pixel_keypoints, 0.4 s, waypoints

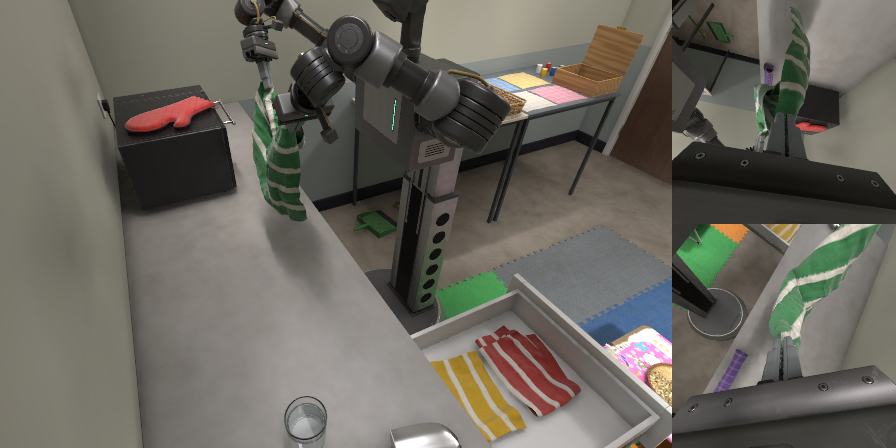R -192 -395 1129, 22 96 16, -38 24 -89, 2. L -94 -219 881, -30 17 94, -90 27 -34, 2. Camera 1739, 0 -78 -63

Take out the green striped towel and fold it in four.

R421227500433292497431291503 L469315500453353501461350499
